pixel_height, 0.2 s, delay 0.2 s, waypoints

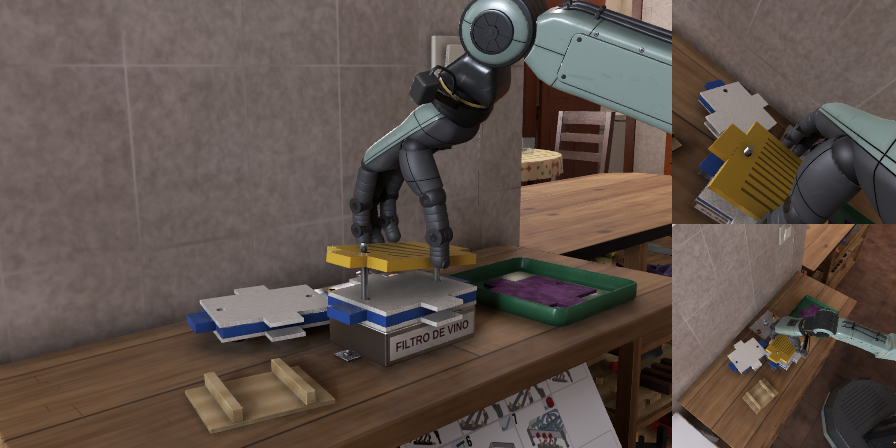R 69 171 749, 0 100 0, -62 0 78, 94, tips 18 -1 149, 27 112 150, 5 113 150, -16 107 145. Camera 286, -1 19 98, 100 3 0

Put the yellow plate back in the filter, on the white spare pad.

R401262093500500500485t501524501i500485501m500492499r500501500
